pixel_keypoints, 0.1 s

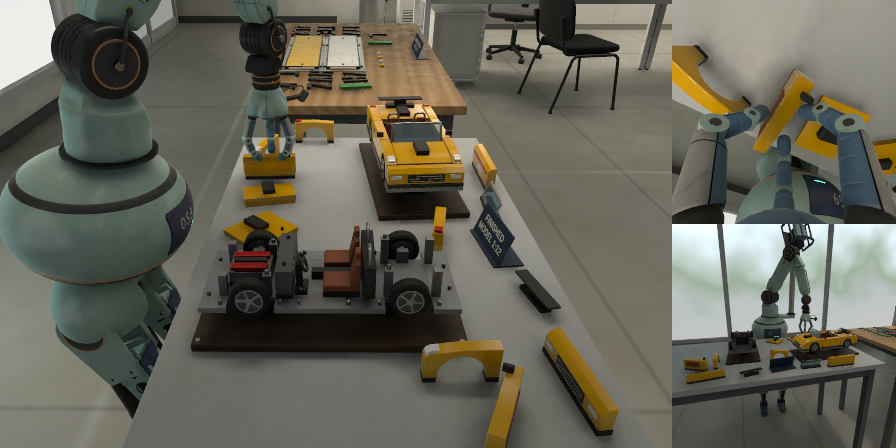R -146 -160 1270, 0 87 49, 6 49 -87, 40, tips 0 -28 146, 24 14 147, -24 14 146. Base. Camera 550, 0 -87 -49

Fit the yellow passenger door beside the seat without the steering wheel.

R431321504435392499434405509t500505500i496497500m504498500 B500500500
